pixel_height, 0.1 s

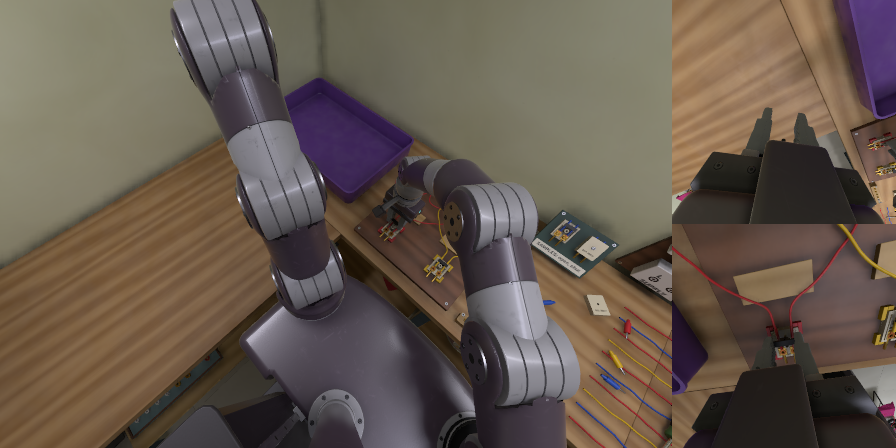R 177 699 392, 0 100 1, 70 0 -72, 29. L -197 573 483, 0 100 0, 100 0 6, 34. Base. Camera 740, 0 88 48, 100 0 0

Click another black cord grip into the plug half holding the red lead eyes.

R396221036500500500490 L261167167 B500500500
